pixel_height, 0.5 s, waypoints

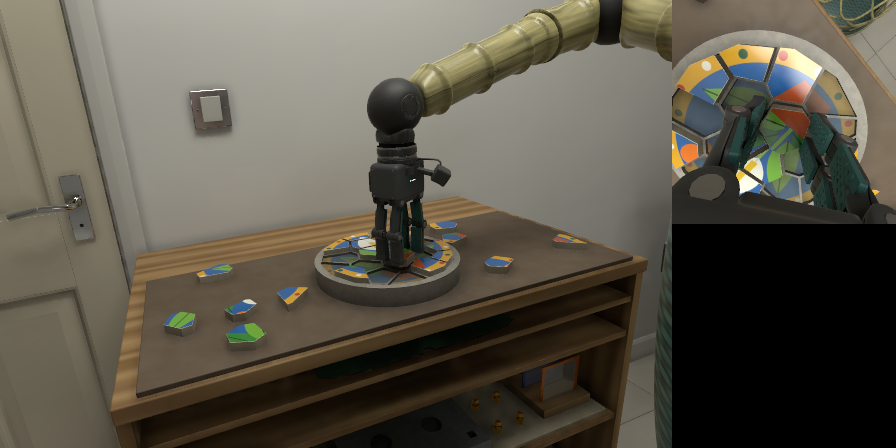R 90 269 698, 1 100 0, -67 0 -74, 49. Base. Camera 343, -2 30 95, 100 7 0

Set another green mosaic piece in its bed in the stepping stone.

R400249067500500500515 B500500500
